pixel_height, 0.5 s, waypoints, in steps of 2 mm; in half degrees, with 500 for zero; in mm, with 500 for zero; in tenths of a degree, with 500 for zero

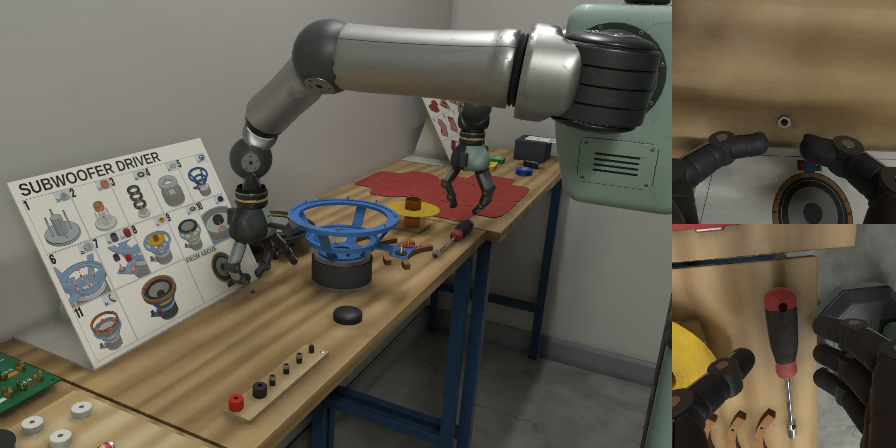R 328 450 1505, 1 100 -1, 87 -1 -49, 44, tips 0 -32 145, 23 30 147, 0 30 147, -23 30 146. L -142 503 1140, 1 100 -1, -52 -1 -85, 21, tips 0 20 129, 23 -103 129, 0 -18 130, -23 -102 129. Base. Camera 1380, 1 32 95, 100 -3 0

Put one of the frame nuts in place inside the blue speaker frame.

R465203465500500500501t500499500i500500500m500500500r500500500 L253292425500496501501t500500500i500501500m500500500r500500500 B500500500
